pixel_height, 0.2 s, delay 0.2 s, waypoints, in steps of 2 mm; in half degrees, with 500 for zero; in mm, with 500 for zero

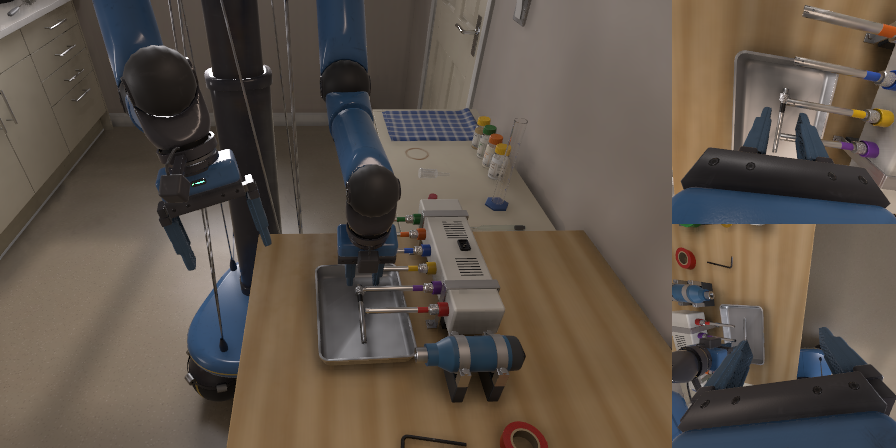R -142 404 457, 22 97 -13, -94 18 -28, 94. L 56 579 575, -1 98 21, 100 0 3, 36. Camera 1520, 1 62 78, 100 -1 0

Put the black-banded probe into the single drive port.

R226245558 L359293441500500500500
